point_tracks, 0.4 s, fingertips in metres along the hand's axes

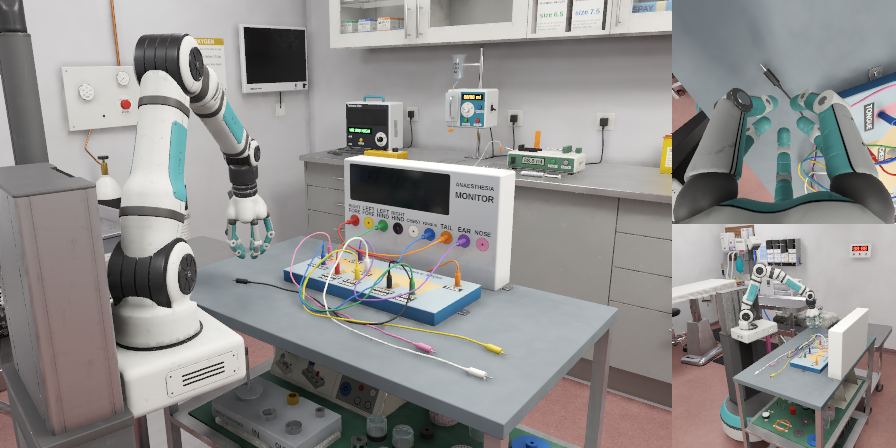R -217 65 1490, 2 93 38, 91 14 -40, 34, tips 0 -25 147, 24 -7 147, 15 20 147, -15 20 147, -24 -8 147. Base. Camera 537, -2 -97 -26
0: (245.3, 204.2, 1.445)
1: (240.1, 247.1, 1.501)
2: (258.2, 250.5, 1.480)
3 thumb: (0.000, -0.025, 0.147)
4 index: (0.024, -0.007, 0.147)
5 middle: (0.015, 0.020, 0.147)
6 ring: (-0.015, 0.020, 0.147)
7 little: (-0.024, -0.008, 0.147)
base: (0.000, 0.000, 0.000)

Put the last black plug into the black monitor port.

0: (241.4, 218.4, 1.467)
1: (234.5, 262.8, 1.508)
2: (253.1, 265.3, 1.488)
6 ring: (-0.015, 0.021, 0.147)
